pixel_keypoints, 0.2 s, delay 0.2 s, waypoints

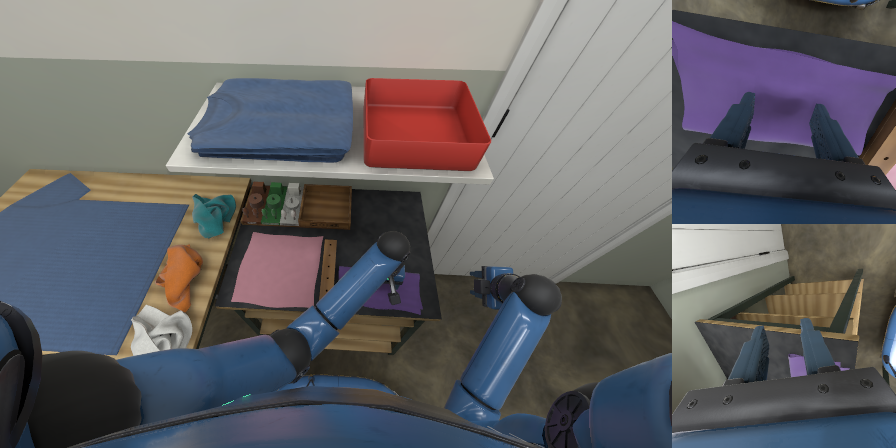R 379 160 726, 3 12 99, -4 99 -12, 38. L 132 184 801, 0 58 81, -100 -8 6, 65. Head 3 54. Camera 794, 0 -58 -81

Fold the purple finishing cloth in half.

R665595499639570499639603500 L548560523531585520555589520 E501500
